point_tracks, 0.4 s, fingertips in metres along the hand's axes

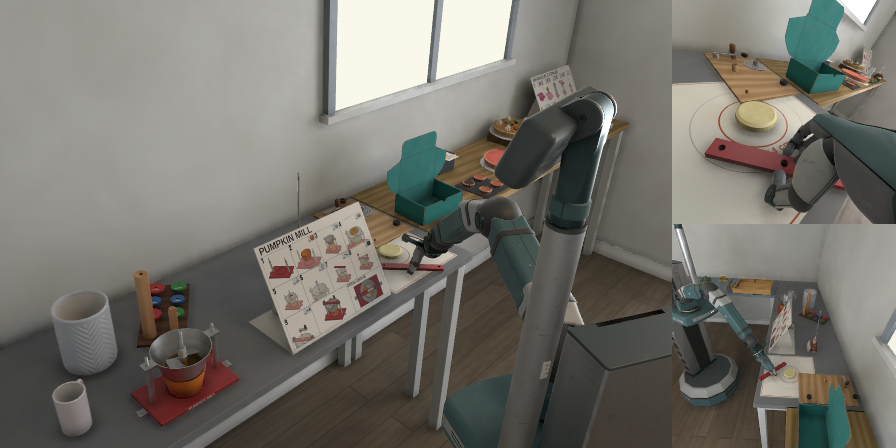R 226 135 1911, -39 76 51, 27 -44 86, 13, tips 16 25 106, 18 63 108, 6 43 68. Base. Camera 1039, 2 -87 -48
0: (427.6, 237.8, 1.850)
1: (408.2, 270.0, 1.897)
2: (410.0, 264.6, 1.925)
3 thumb: (0.016, 0.025, 0.106)
4 index: (0.018, 0.063, 0.108)
5 middle: (0.006, 0.043, 0.068)
base: (0.000, 0.000, 0.000)

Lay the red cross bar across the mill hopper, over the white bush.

0: (427.7, 237.9, 1.849)
1: (408.6, 269.0, 1.903)
2: (409.7, 265.7, 1.920)
3 thumb: (0.017, 0.031, 0.105)
4 index: (0.019, 0.058, 0.105)
5 middle: (0.006, 0.043, 0.071)
